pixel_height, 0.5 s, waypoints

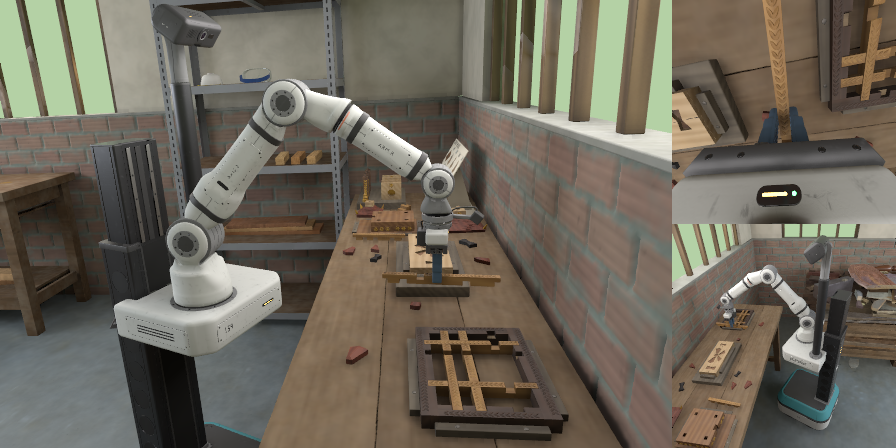R 212 446 1072, 0 100 0, -22 0 -98, 15. Base. Camera 554, -1 28 96, 100 5 0

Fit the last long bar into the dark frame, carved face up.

R463294108500567500485 B500500500
